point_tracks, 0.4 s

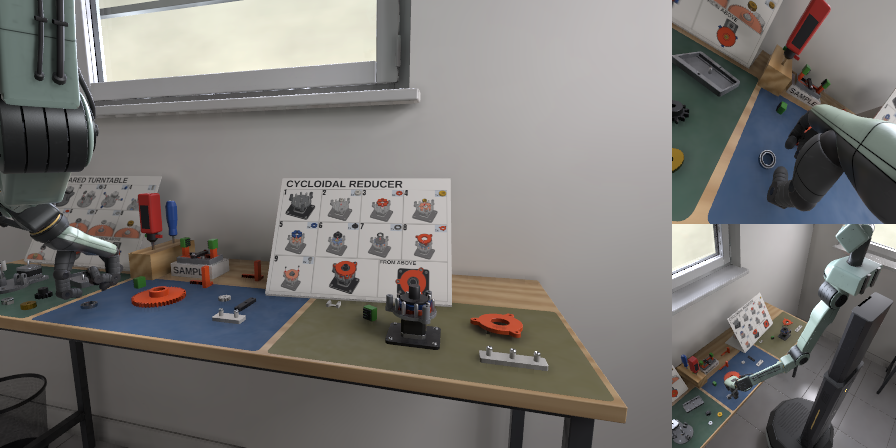R -525 153 840, 1 99 16, 52 -14 84, 20, tips 22 29 129, 23 84 130, 8 52 89, -13 49 80. Base. Camera 1096, -1 -99 -17
0: (85.0, 239.4, 0.820)
1: (81.3, 296.8, 0.823)
2: (100.6, 291.3, 0.857)
3: (0.022, 0.029, 0.129)
4: (0.023, 0.084, 0.130)
5: (0.008, 0.052, 0.089)
6: (-0.013, 0.049, 0.080)
base: (0.000, 0.000, 0.000)

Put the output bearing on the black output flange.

0: (82.6, 242.1, 0.829)
1: (79.5, 298.9, 0.832)
2: (98.7, 293.2, 0.866)
3: (0.022, 0.030, 0.129)
